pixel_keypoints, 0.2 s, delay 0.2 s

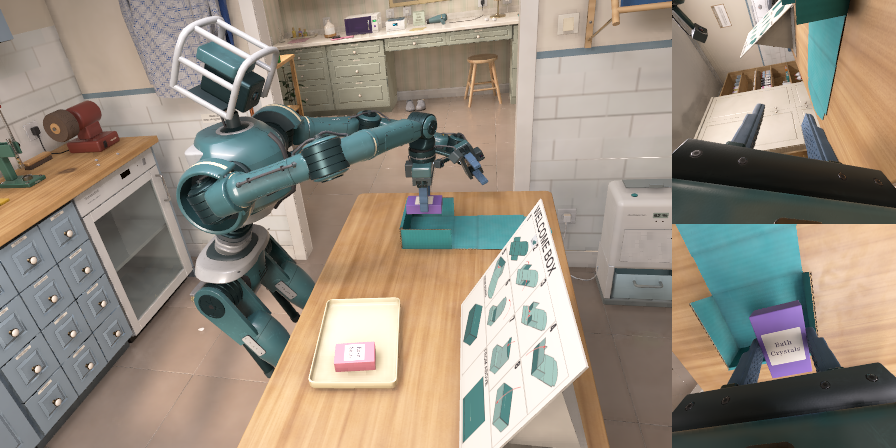R 235 -59 1289, 14 86 49, -23 51 -83, 54. L 420 -149 1434, 13 52 -84, 51 70 51, 50. Base. Camera 1607, -15 -86 -49

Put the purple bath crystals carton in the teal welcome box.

R593396549596449542594464553 L626411504650442499643412502
